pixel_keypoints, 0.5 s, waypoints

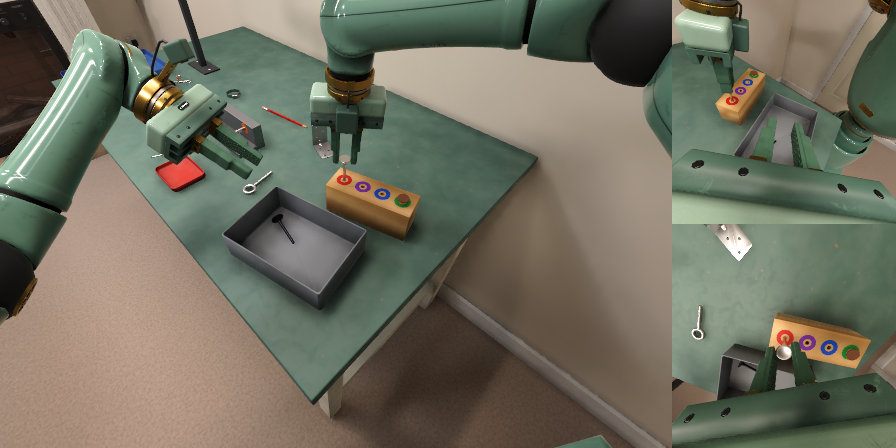R 16 -123 538, -2 61 79, 100 6 -2, 21. L -130 -90 445, 81 54 23, -32 73 -60, 22. Camera 464, 0 -64 -77

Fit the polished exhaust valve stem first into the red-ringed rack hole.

R512323538503411531513413532 L337332500
